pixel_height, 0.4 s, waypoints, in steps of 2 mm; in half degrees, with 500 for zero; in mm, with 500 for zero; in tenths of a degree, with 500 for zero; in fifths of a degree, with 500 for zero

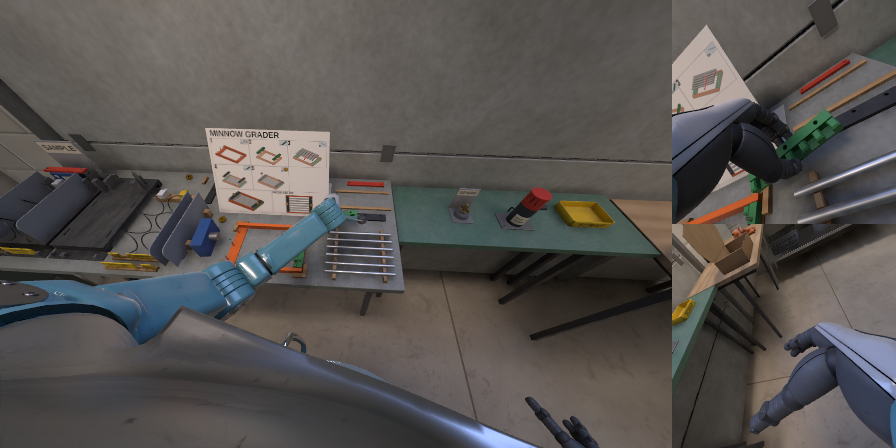R 437 588 -26, 6 49 87, 86 42 -29, 96, tips 15 -12 123, 21 106 124, 4 106 125. L -2 595 496, 8 98 18, 13 17 -98, 25, tips 15 -26 124, 24 -66 125, 6 -66 125. Base. Head 18 52. Camera 1511, 0 79 61, 100 0 0

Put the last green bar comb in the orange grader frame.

R553414461 L301220461516448485485t502481495i499510497m500508497 B500500500 E499500
